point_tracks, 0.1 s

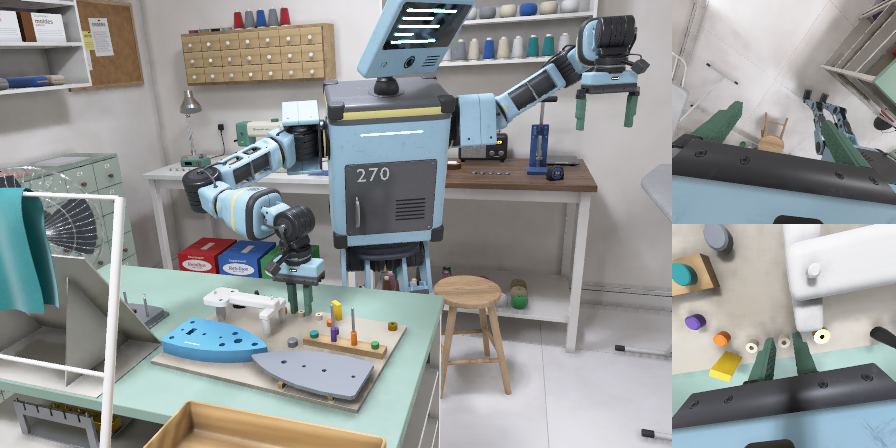R -80 196 1189, 5 95 31, -93 -6 36, 25. L 648 -242 1240, 5 95 31, -100 7 -5, 110. Base. Camera 1460, -5 -95 -31
0: (296.4, 259.4, 1.152)
1: (309.0, 308.8, 1.181)
2: (291.6, 306.4, 1.197)
10: (608.9, 70.9, 1.203)
11: (577.3, 124.4, 1.236)
12: (629.4, 121.0, 1.243)
base: (0.000, 0.000, 0.000)

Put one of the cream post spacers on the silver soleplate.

0: (296.5, 261.0, 1.154)
1: (309.1, 310.3, 1.182)
2: (291.6, 307.9, 1.198)
10: (609.0, 70.9, 1.203)
11: (577.3, 124.3, 1.237)
12: (629.4, 121.0, 1.244)
